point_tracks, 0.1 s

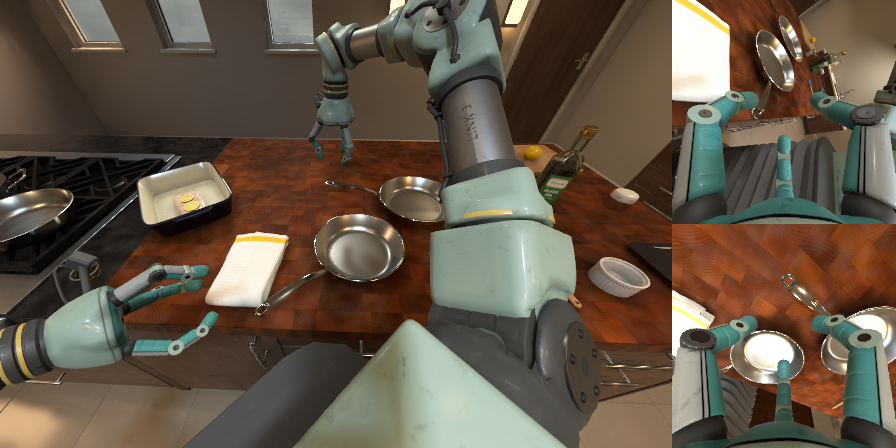R -1 -199 662, 0 73 68, 100 -3 4, 69, tips 0 -42 146, 37 22 146, -37 21 147. L -211 106 359, 73 -18 66, 25 -83 -50, 67, tips 0 41 147, 36 -21 147, -36 -20 147. Camera 510, 0 -73 -68
0: (334.9, 107.9, 0.580)
1: (319.1, 153.3, 0.660)
2: (350.2, 152.6, 0.664)
3: (0.000, -0.042, 0.146)
4: (0.037, 0.022, 0.146)
5: (-0.037, 0.021, 0.147)
10: (87.3, 329.2, 0.280)
11: (197.3, 271.4, 0.338)
12: (199.7, 309.9, 0.381)
13: (0.000, 0.041, 0.147)
14: (0.036, -0.021, 0.147)
15: (-0.036, -0.020, 0.147)

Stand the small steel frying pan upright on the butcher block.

0: (335.2, 107.2, 0.578)
1: (319.3, 152.9, 0.658)
2: (350.7, 152.2, 0.661)
4: (0.037, 0.021, 0.147)
10: (85.2, 327.0, 0.279)
11: (196.0, 269.3, 0.336)
12: (198.6, 308.2, 0.380)
14: (0.036, -0.020, 0.147)
15: (-0.036, -0.021, 0.147)
